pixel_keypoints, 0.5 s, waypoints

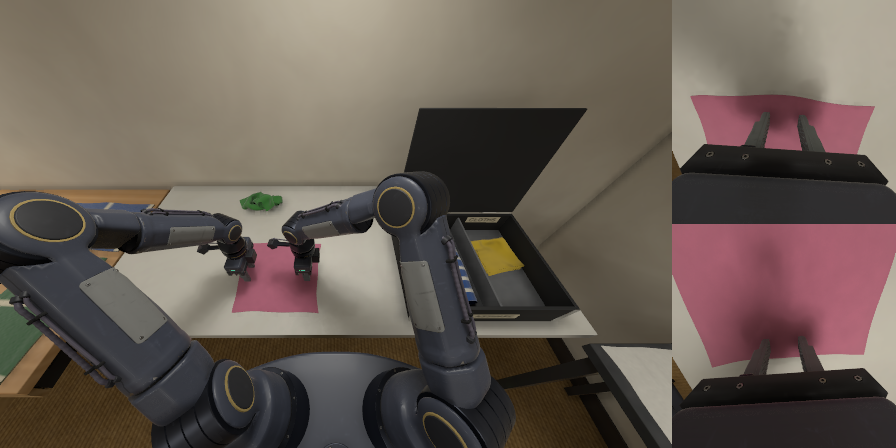R -94 156 743, 0 66 75, 0 -75 66, 40. L -290 159 748, 0 66 75, 1 -75 66, 40. Base. Head 0 49. Camera 686, 0 -66 -75

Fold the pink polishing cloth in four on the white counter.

R468541513471582516472562507 L402541507415561502411580511 B500500500 E499500
